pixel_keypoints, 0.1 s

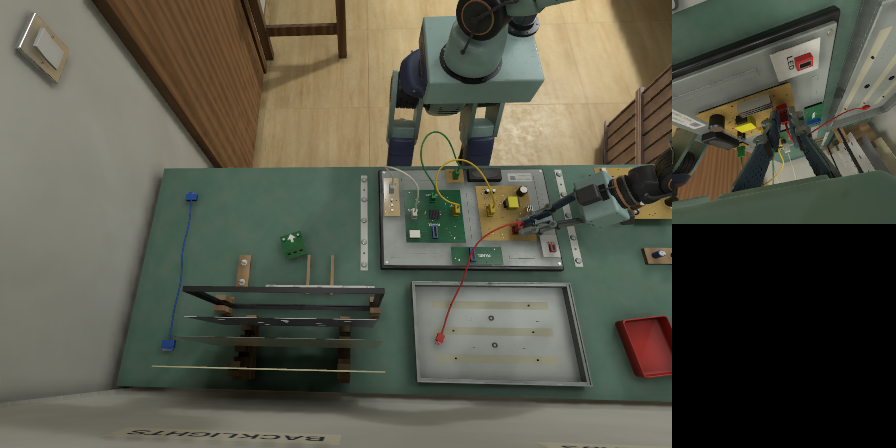R 456 3 844, -58 34 74, -2 90 -44, 15. Base. Camera 880, -5 -36 -93

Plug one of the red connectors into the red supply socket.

R744472502687492501689507506 B500500500
